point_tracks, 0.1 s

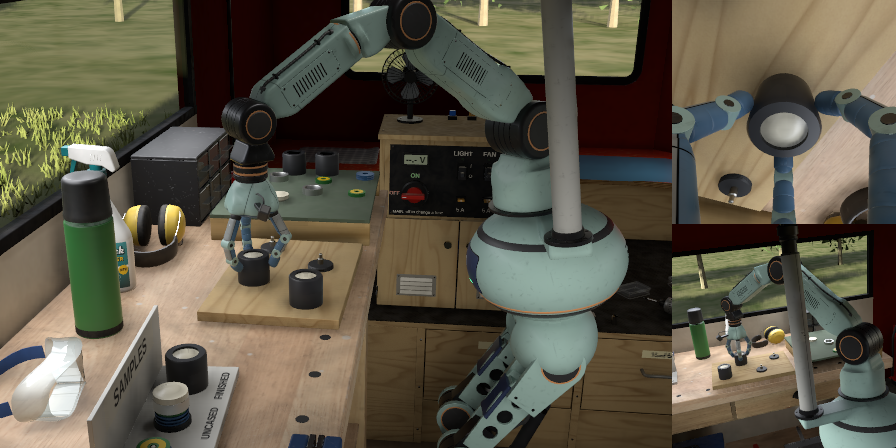R -149 62 1470, 0 94 33, -98 -7 18, 56, tips 0 -36 146, 31 18 146, -32 18 147. Base. Camera 609, 0 -94 -33
0: (250.4, 193.6, 1.430)
1: (272.9, 258.8, 1.463)
2: (232.3, 255.7, 1.476)
3: (0.000, -0.036, 0.146)
4: (0.031, 0.018, 0.146)
5: (-0.032, 0.018, 0.147)
base: (0.000, 0.000, 0.000)

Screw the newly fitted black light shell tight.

0: (250.6, 194.1, 1.430)
1: (268.9, 258.5, 1.467)
2: (236.4, 257.0, 1.473)
3: (0.000, -0.032, 0.146)
4: (0.031, 0.017, 0.146)
5: (-0.032, 0.019, 0.147)
